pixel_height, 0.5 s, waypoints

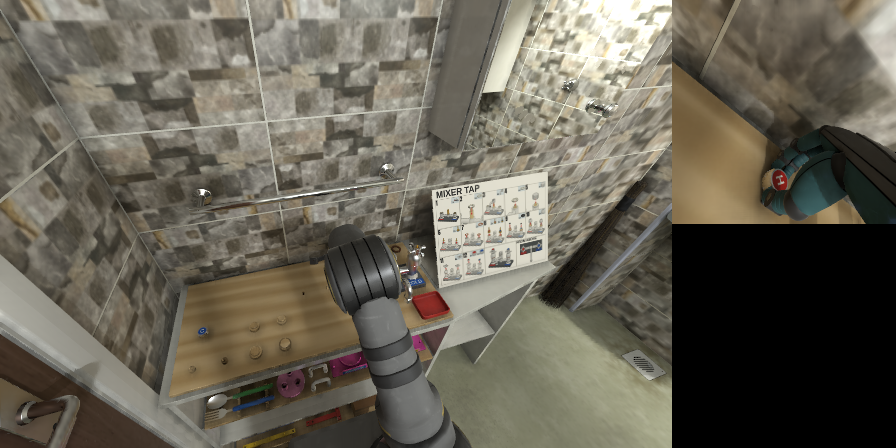R -5 644 588, 0 100 0, -9 0 100, 19, tips 13 23 104, 20 54 105, 5 55 105. Camera 668, 0 63 78, 100 0 0

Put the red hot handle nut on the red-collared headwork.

R337249101500466500485t501509498i499495499m500497499
